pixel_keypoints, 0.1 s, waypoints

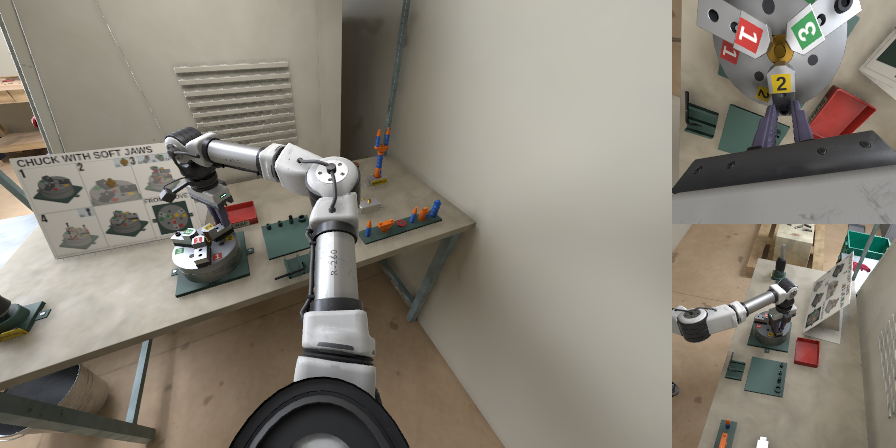R -330 -10 649, 0 74 67, -88 -32 35, 20. Base. Camera 548, 0 -74 -67

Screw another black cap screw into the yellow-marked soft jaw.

R370441500392495506380492493 B501501500
